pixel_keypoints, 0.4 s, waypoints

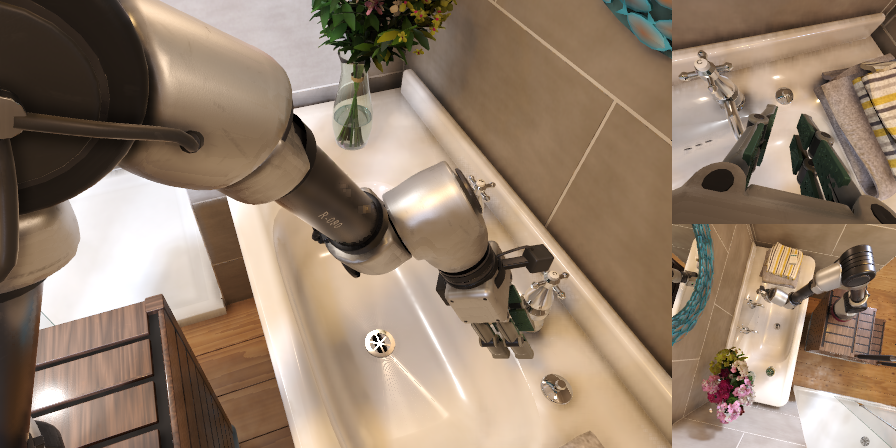R 232 146 608, 52 66 54, -30 73 -61, 29. Camera 1522, 1 -65 -76

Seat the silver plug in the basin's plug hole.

R661630568684677566683725568
